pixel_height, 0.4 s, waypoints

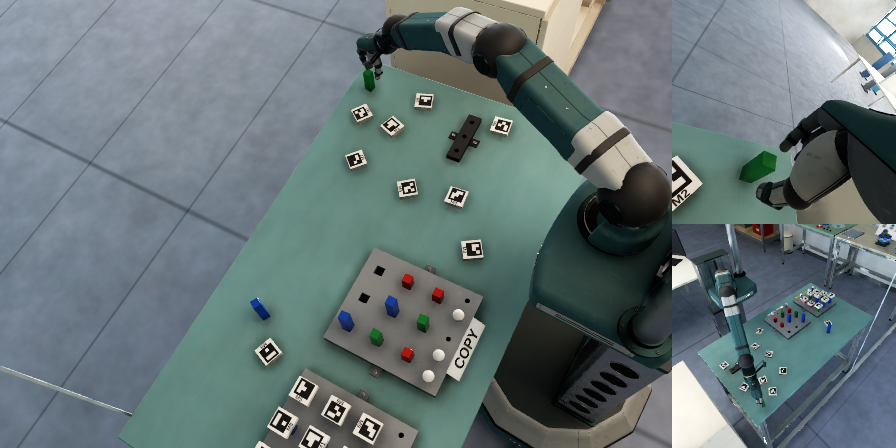R -89 1231 1100, -3 100 -3, -54 0 84, 29, tips 16 17 125, 15 77 125, 6 43 74. Base. Camera 1322, -13 88 45, 99 15 0

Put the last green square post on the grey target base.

R371067092500500500501t500500500i500500500m500500500 B508500501
